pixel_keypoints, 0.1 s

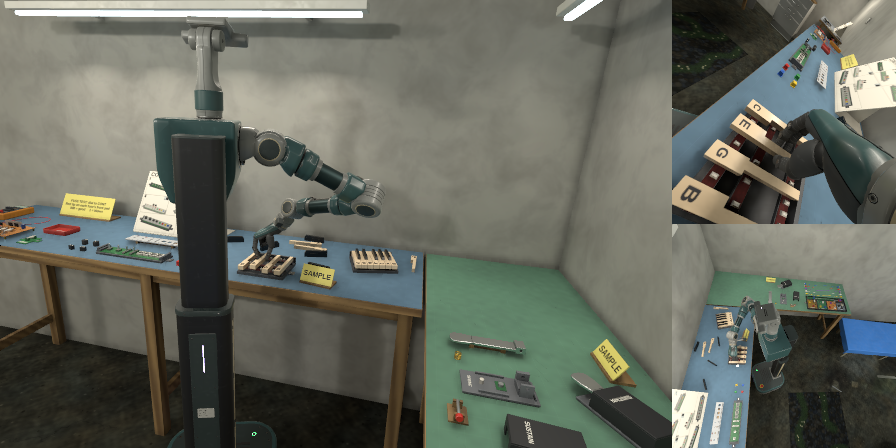R -275 122 1465, -8 96 28, -98 -13 16, 9, tips 15 35 124, 24 59 125, 6 58 125, -10 43 56, -22 42 51. Base. Camera 590, 5 -96 -28

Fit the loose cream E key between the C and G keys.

R428504501429548501425548500t501512496i499494498m500494497r500499500l500500501 B500500500
